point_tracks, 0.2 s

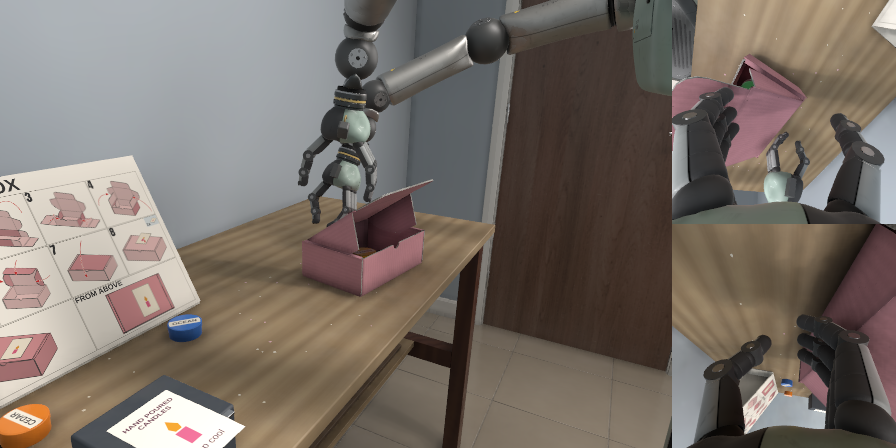R -24 -8 1147, -34 94 3, 87 33 -35, 30, tips 0 -24 145, 23 23 147, 0 23 147, -23 23 147. L 1 -77 935, -15 94 32, -98 -19 10, 112, tips 0 66 145, 23 -64 147, 0 -63 147, -23 -63 147. Base. Camera 423, 2 -95 -30
0: (342.4, 171.9, 1.143)
1: (315.9, 216.1, 1.156)
2: (334.2, 223.1, 1.138)
3: (0.000, -0.024, 0.145)
4: (0.023, 0.023, 0.147)
5: (0.000, 0.023, 0.147)
6: (-0.023, 0.023, 0.147)
10: (345.5, 121.0, 0.897)
11: (302.7, 177.0, 0.941)
12: (369.2, 189.5, 0.928)
13: (0.000, 0.066, 0.145)
14: (0.023, -0.064, 0.147)
15: (0.000, -0.063, 0.147)
16: (-0.023, -0.063, 0.147)
base: (0.000, 0.000, 0.000)

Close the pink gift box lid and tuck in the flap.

0: (344.2, 172.3, 1.143)
1: (317.5, 216.4, 1.157)
2: (336.0, 223.5, 1.139)
10: (353.9, 124.9, 0.901)
11: (310.2, 179.8, 0.947)
12: (376.4, 193.2, 0.934)
14: (0.023, -0.065, 0.146)
15: (0.000, -0.064, 0.147)
16: (-0.023, -0.064, 0.147)
